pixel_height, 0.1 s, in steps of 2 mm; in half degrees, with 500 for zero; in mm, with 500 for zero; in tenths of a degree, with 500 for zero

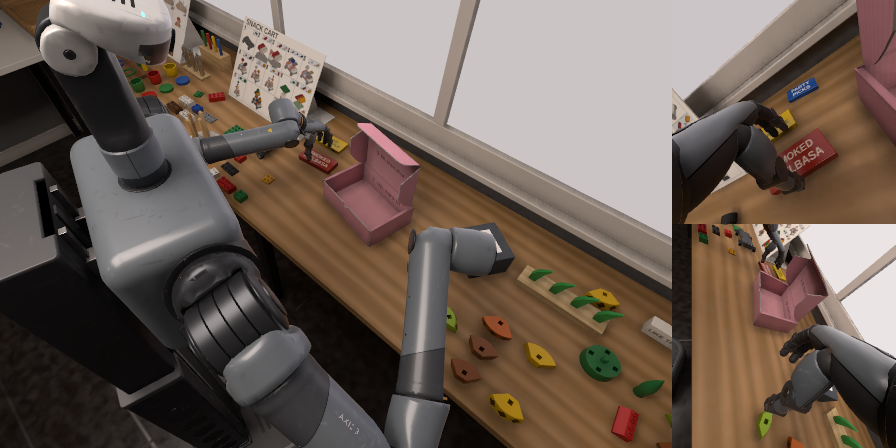R 198 725 443, 1 100 -7, -4 7 100, 67, tips 17 5 124, 27 88 125, 6 89 125, -16 89 121. L -62 847 980, 5 100 0, -63 3 -77, 74, tips 17 -2 124, 28 -92 125, 6 -93 125, -17 -92 121. Base. Camera 1710, 0 79 62, 100 0 0

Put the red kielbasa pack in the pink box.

R427268493500500500501t500500500i500500500m500501500r500500500 L317155416500501500497t500500499i500501500m500502500r500501500 B500500500
